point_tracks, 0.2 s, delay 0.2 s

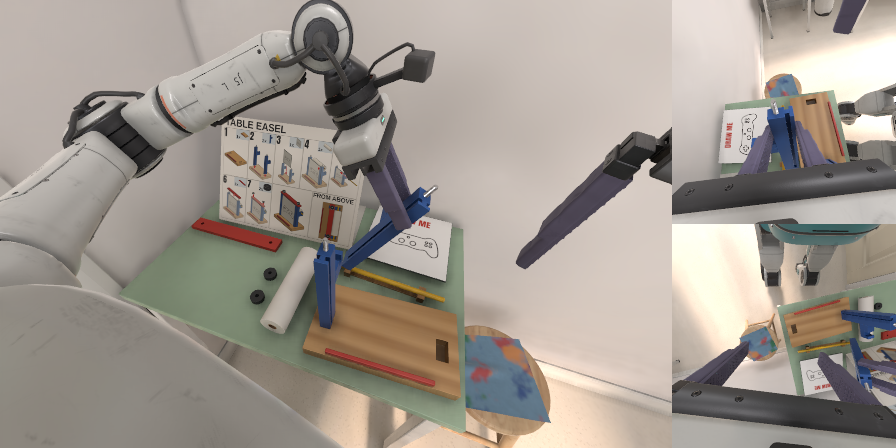R 254 67 236, -5 64 76, -76 -52 39, 128. L 110 -21 413, 47 69 55, -29 71 -65, 39. Base. Camera 544, 0 -71 -70
0: (791.9, 204.8, 0.144)
1: (715.9, 352.1, 0.207)
2: (524.6, 250.6, 0.265)
10: (373.8, 146.8, 0.347)
11: (400.4, 223.0, 0.394)
12: (404.7, 198.2, 0.432)
base: (0.000, 0.000, 0.000)

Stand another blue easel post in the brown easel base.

0: (792.6, 204.9, 0.144)
1: (716.1, 352.3, 0.207)
2: (524.7, 250.6, 0.265)
10: (411.5, 182.2, 0.306)
11: (458.5, 257.5, 0.337)
12: (457.3, 230.7, 0.369)
